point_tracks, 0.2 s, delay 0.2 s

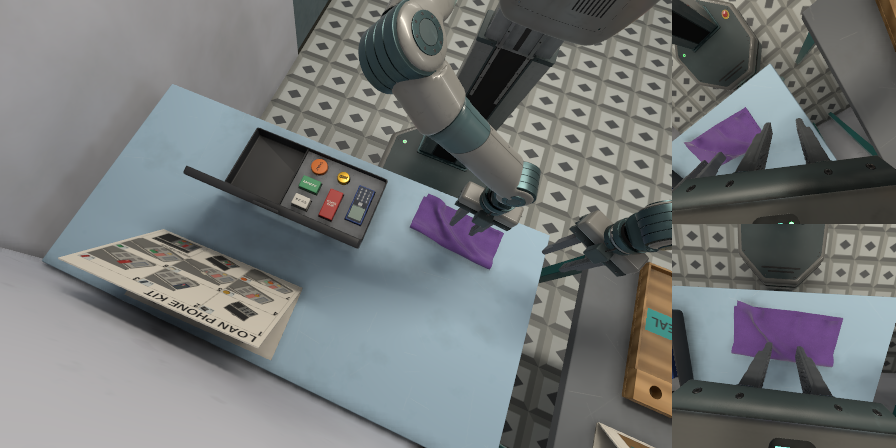R 335 4 880, -3 31 95, 87 47 -13, 44. L 535 83 810, -10 31 95, 63 75 -18, 44. Base. Camera 903, 3 -31 -95
0: (483.2, 208.6, 0.766)
1: (451.6, 218.8, 0.884)
2: (474.0, 230.3, 0.876)
10: (598.2, 244.9, 0.697)
11: (566.6, 267.6, 0.804)
12: (546.5, 247.0, 0.816)
base: (0.000, 0.000, 0.000)

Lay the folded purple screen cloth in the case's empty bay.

0: (485.1, 210.3, 0.764)
1: (452.9, 221.0, 0.882)
2: (475.8, 231.3, 0.875)
10: (598.1, 244.8, 0.697)
11: (566.6, 267.6, 0.805)
12: (546.5, 247.0, 0.816)
